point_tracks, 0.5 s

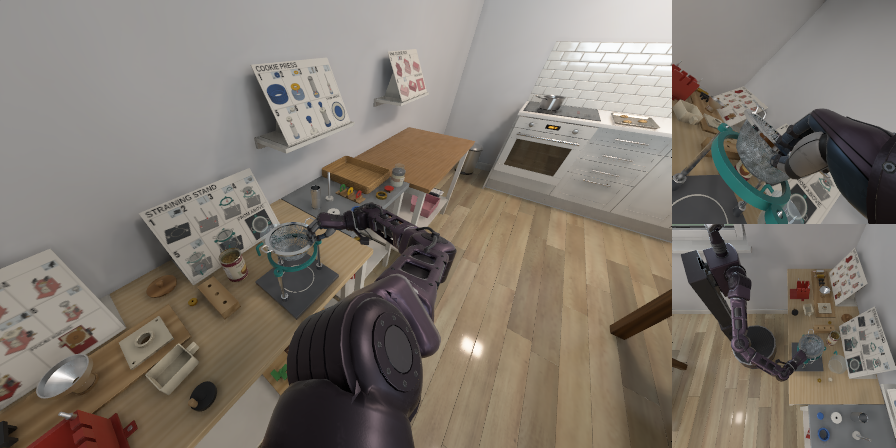R -76 43 707, -68 60 42, -72 -48 -50, 1, tips 14 32 104, 20 45 105, 7 44 105, -9 36 47, -18 35 43. Base. Head -77 40. Camera 1509, 0 -76 -65
0: (337.2, 213.3, 0.656)
1: (313.6, 238.2, 0.712)
2: (308.5, 235.3, 0.702)
3: (0.014, 0.032, 0.104)
4: (0.020, 0.045, 0.105)
5: (0.007, 0.044, 0.105)
6: (-0.009, 0.036, 0.047)
7: (-0.018, 0.035, 0.043)
base: (0.000, 0.000, 0.000)
head: (-1.349, 0.701)

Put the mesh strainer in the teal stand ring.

0: (332.9, 218.9, 0.667)
1: (313.7, 244.4, 0.729)
2: (308.5, 242.3, 0.720)
3: (0.016, 0.048, 0.098)
4: (0.018, 0.039, 0.103)
5: (0.005, 0.034, 0.099)
7: (-0.018, 0.034, 0.043)
